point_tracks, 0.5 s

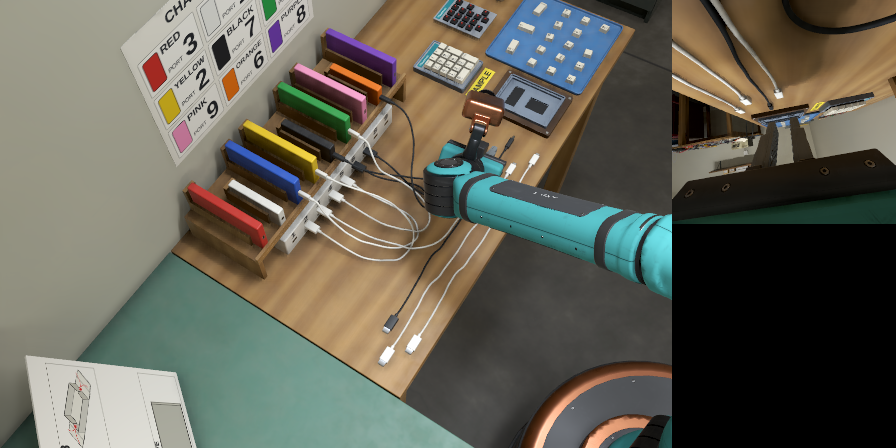R 286 -142 1360, 44 -37 82, -87 -40 28, 18. Camera 1199, -6 -48 -87
0: (466.2, 168.1, 1.262)
1: (493.3, 152.5, 1.355)
2: (474.9, 145.2, 1.366)

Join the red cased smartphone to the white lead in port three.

0: (464.9, 174.9, 1.304)
1: (492.6, 160.6, 1.397)
2: (474.9, 153.1, 1.408)
